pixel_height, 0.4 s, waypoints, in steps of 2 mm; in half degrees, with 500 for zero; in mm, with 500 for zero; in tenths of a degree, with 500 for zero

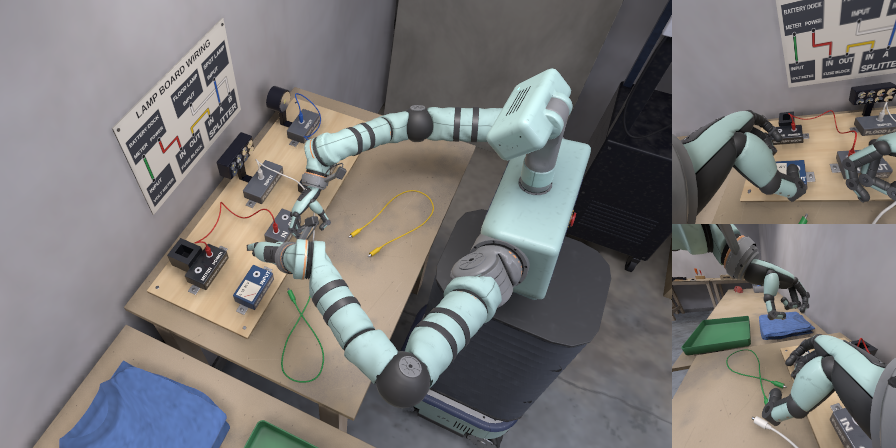R -56 1075 725, 33 72 -61, -88 0 -47, 24, tips 13 14 90, 13 65 92, 5 36 62. L -146 1036 662, 2 83 56, 100 0 -4, 24, tips 13 -14 91, 14 -65 91, 6 -36 62. Base. Camera 2120, 0 82 58, 100 0 0

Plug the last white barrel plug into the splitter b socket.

R315258471500500500501t500500500i500500500m500501499 L271248542500500500501t500500500i499501500m500500499
